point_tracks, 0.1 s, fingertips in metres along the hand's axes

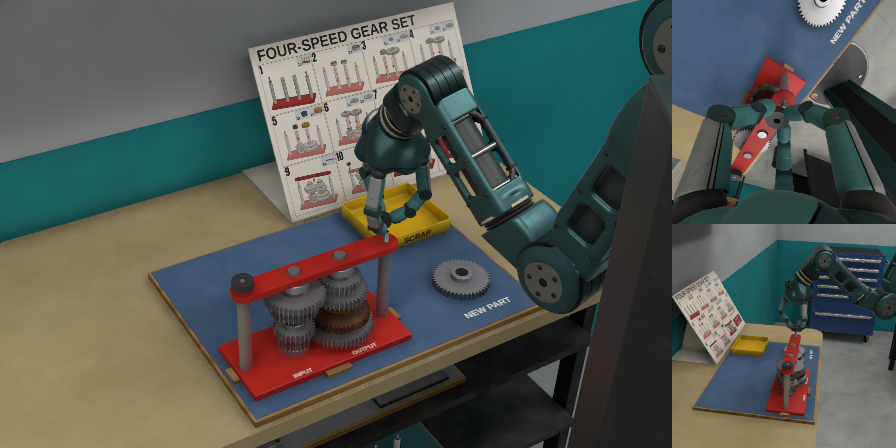R 72 -11 1389, -2 81 58, 53 50 -68, 19, tips 0 -21 151, 8 5 147, -20 12 152. Base. Camera 989, 2 -82 -58
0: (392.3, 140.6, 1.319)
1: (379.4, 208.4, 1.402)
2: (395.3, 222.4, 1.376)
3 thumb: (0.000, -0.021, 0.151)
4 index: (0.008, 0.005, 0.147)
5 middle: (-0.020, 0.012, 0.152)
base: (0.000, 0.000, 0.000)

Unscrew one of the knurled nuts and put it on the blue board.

0: (386.4, 132.4, 1.333)
1: (378.3, 202.7, 1.411)
2: (386.4, 211.6, 1.393)
3 thumb: (-0.001, 0.002, 0.139)
4 index: (0.000, 0.001, 0.143)
5 middle: (0.008, -0.011, 0.131)
